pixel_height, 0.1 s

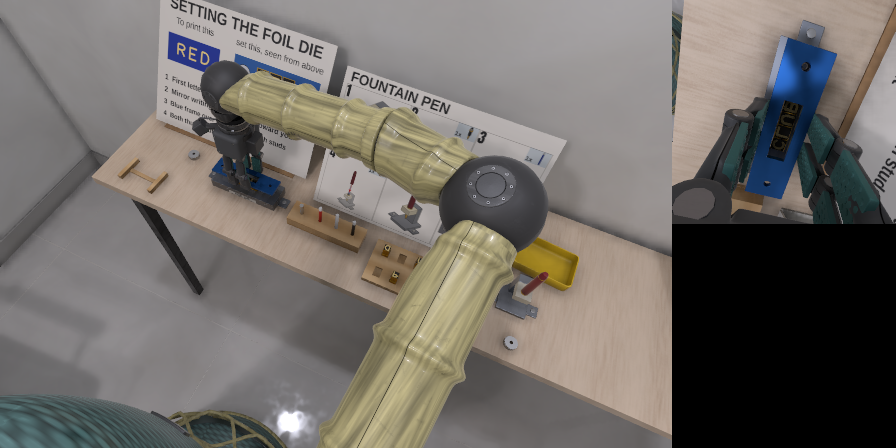R -161 734 560, 0 100 -1, 41 1 91, 39. Base. Camera 801, 4 86 51, 100 -5 0

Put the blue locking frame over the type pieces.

R245172063500500500461 B500500500
